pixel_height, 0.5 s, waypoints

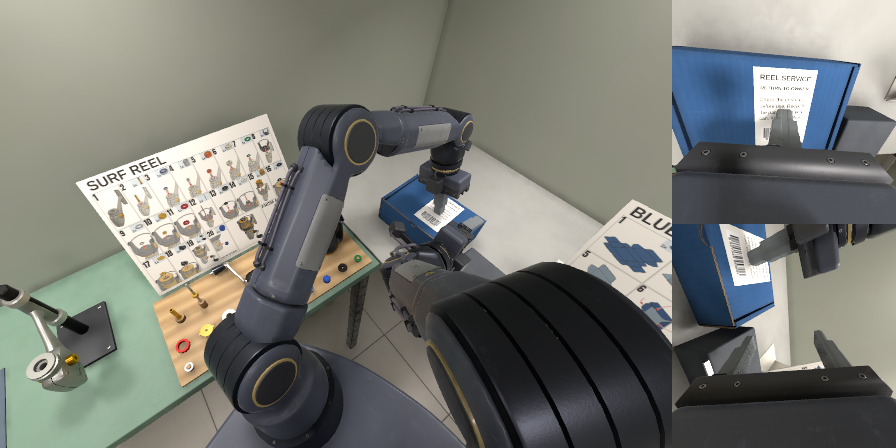R 272 502 355, 72 34 61, 26 -94 22, 80. L 268 572 496, 13 98 -16, 63 -21 -75, 0. Base. Head 33 52. Camera 668, 0 79 61, 100 0 0

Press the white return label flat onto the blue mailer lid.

R503250184500501500500 L428215098500500500500 B500500500
